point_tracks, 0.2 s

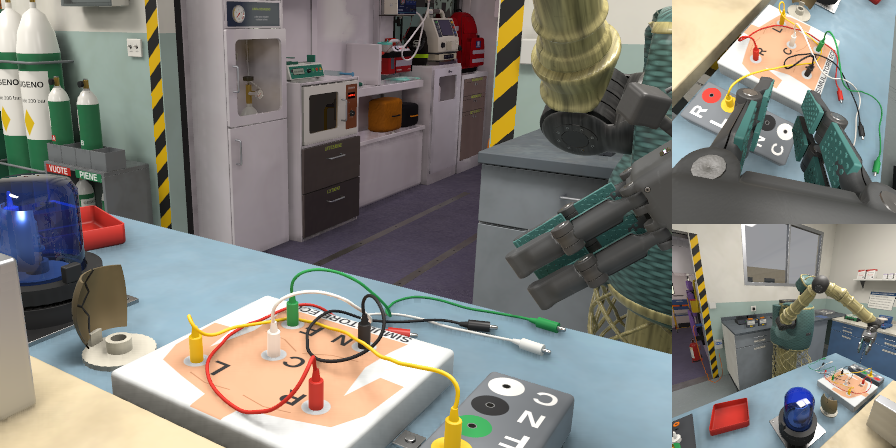R 169 31 544, -73 51 45, 37 -26 89, 32. Base. Camera 360, 0 -96 -29
0: (690.0, 180.7, 0.490)
1: (542.3, 272.5, 0.521)
2: (548.5, 252.1, 0.568)
base: (0.000, 0.000, 0.000)

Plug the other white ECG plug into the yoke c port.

0: (664.9, 145.1, 0.517)
1: (540.1, 251.2, 0.551)
2: (549.5, 233.7, 0.597)
